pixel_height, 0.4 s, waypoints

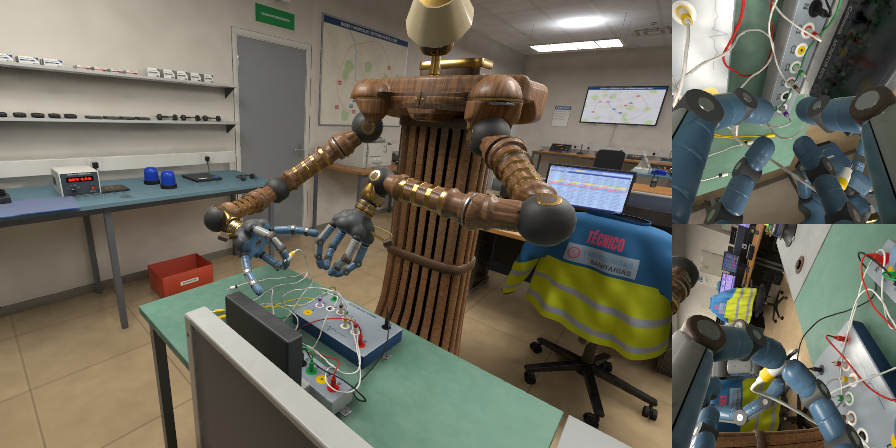R -111 386 869, 83 22 -51, 7 87 48, 4, tips 0 -11 163, 116 0 177, 0 12 163, -116 0 177. L 4 415 896, -47 84 -26, 27 -14 -95, 35, tips 0 28 178, 26 0 178, 0 -26 178, -26 0 178. Base. Camera 661, 2 30 95, 100 -5 0

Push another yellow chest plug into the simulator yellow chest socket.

R287259275500500500496t500515488i500500500m499475477r500500500 L323258273478508534503t500501500i502500501m500498501r497500501 B500500500
